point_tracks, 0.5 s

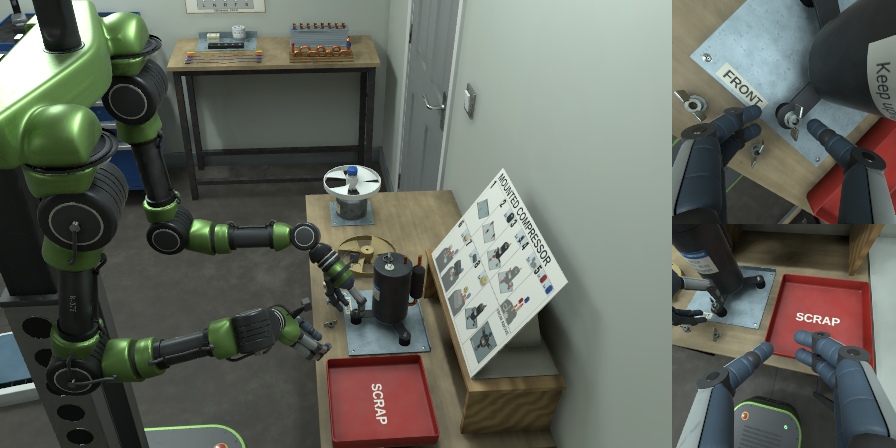R -38 266 1396, 66 44 61, 34 55 -76, 23, tips 0 -20 145, 12 19 147, -12 19 147. L 41 222 1650, 31 80 52, 69 19 -69, 50, tips 0 34 146, 12 -33 147, -12 -33 147. Base. Camera 2017, 1 -81 -59
0: (280.2, 323.4, 1.323)
1: (315.2, 334.8, 1.413)
2: (321.3, 348.1, 1.380)
3: (0.000, -0.020, 0.145)
4: (0.012, 0.019, 0.147)
5: (-0.012, 0.019, 0.147)
10: (336.5, 272.6, 1.587)
11: (359.8, 310.5, 1.626)
12: (341.0, 303.0, 1.675)
13: (0.000, 0.034, 0.146)
14: (0.012, -0.033, 0.147)
15: (-0.012, -0.033, 0.147)
base: (0.000, 0.000, 0.000)

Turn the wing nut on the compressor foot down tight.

0: (280.1, 323.5, 1.323)
1: (315.2, 334.9, 1.412)
2: (321.3, 348.2, 1.380)
3: (0.000, -0.021, 0.146)
4: (0.012, 0.020, 0.147)
5: (-0.012, 0.019, 0.146)
10: (326.5, 271.3, 1.592)
11: (349.8, 309.3, 1.630)
12: (331.5, 302.1, 1.678)
